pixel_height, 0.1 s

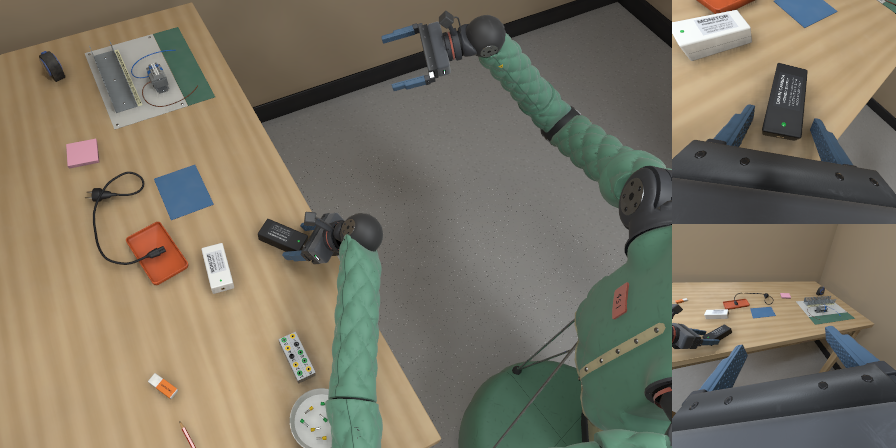R 152 915 1035, -95 31 -8, -18 -32 93, 110. L -57 1177 718, -67 67 32, 43 0 90, 79. Camera 1205, 2 84 55, 100 -3 0

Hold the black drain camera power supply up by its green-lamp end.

R391061290500500500500 L297240028500500500461
